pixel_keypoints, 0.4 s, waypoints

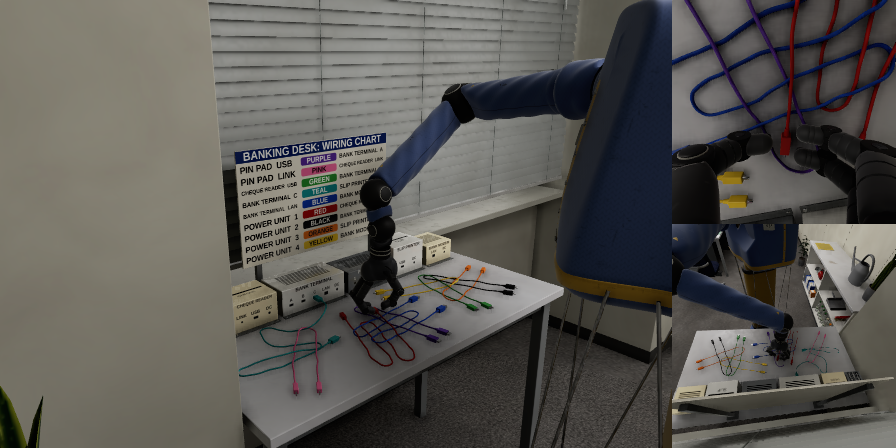R 122 254 1577, -2 92 38, -94 11 -32, 25, tips 0 -24 159, 15 23 160, -15 23 160. Camera 721, -2 -96 -29

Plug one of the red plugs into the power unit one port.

R542576501545628500535631502t500499500i500500500m500501500
